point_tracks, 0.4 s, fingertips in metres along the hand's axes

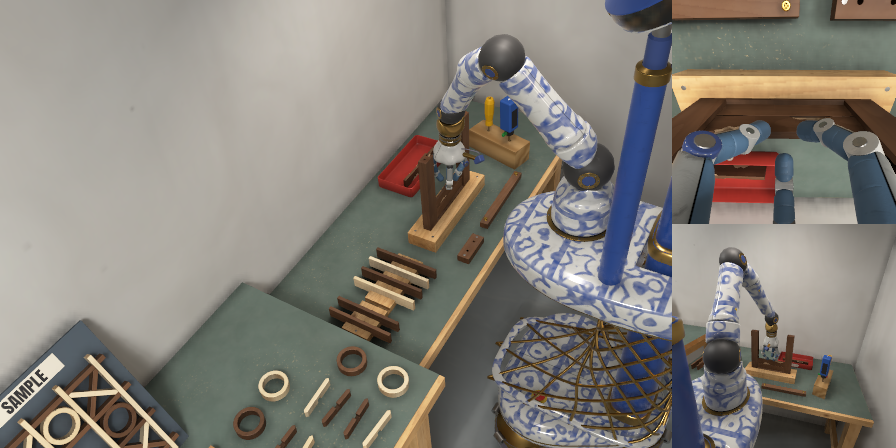R 324 -128 1882, 10 68 73, -89 38 -23, 29, tips 0 -23 147, 19 11 146, -19 11 146. Base. Camera 1395, -15 -71 -69
0: (448.5, 147.1, 1.794)
1: (454.6, 175.6, 1.887)
2: (440.1, 181.8, 1.876)
3 thumb: (0.000, -0.023, 0.147)
4 index: (0.019, 0.011, 0.146)
5 middle: (-0.019, 0.011, 0.146)
base: (0.000, 0.000, 0.000)

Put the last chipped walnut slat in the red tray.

0: (448.1, 152.8, 1.809)
1: (453.6, 181.1, 1.902)
2: (440.2, 186.9, 1.891)
3 thumb: (0.000, -0.020, 0.146)
4 index: (0.017, 0.010, 0.146)
5 middle: (-0.017, 0.010, 0.146)
